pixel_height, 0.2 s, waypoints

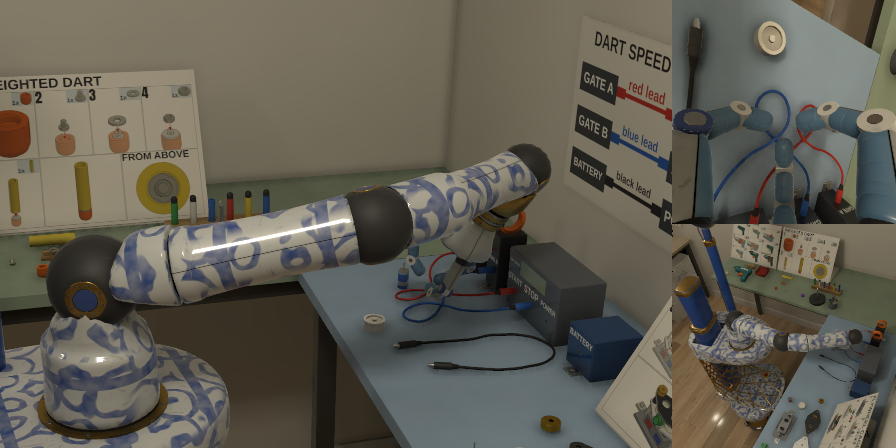R 159 657 1414, -49 84 25, 1 -28 96, 24, tips 0 -20 133, 17 10 132, -17 10 132. Base. Camera 722, 1 37 93, 100 -3 0

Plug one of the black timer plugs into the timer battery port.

R424295057499463501501i500499500m500499500 B500500500
